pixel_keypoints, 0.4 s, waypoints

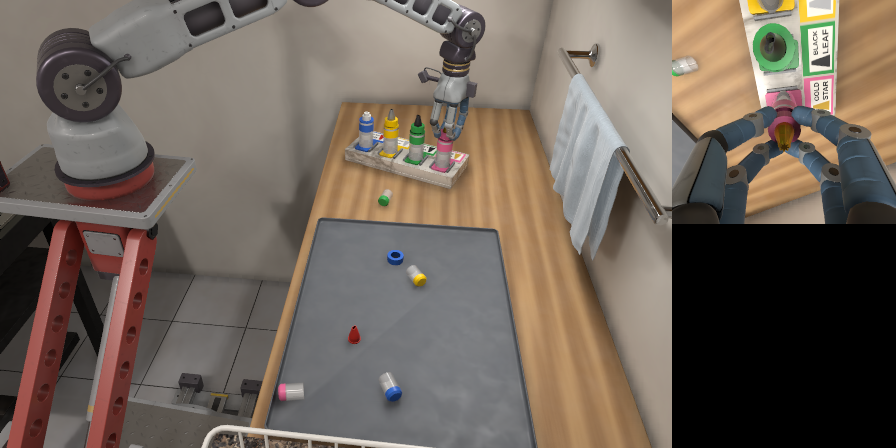R 269 -221 1294, 1 80 61, 58 -50 64, 14, tips 19 -14 146, 18 16 145, -18 5 146, -18 -6 145. Base. Camera 739, -1 -80 -60

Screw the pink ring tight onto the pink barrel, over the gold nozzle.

R615292499605363508613363491t499513495i500483493m500480490r500519490 B500500500
